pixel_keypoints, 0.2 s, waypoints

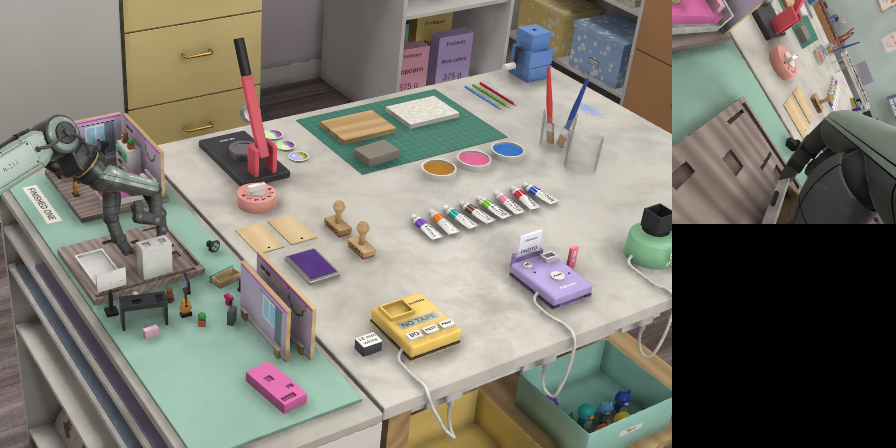R -363 32 2051, 19 96 23, 81 -28 51, 33, tips 20 21 148, 20 91 150, 8 54 76, -14 51 67. Camera 1951, 5 -85 -53

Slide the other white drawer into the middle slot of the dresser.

R294433499299529500317521496t500508499i500493500m500500500r500500500
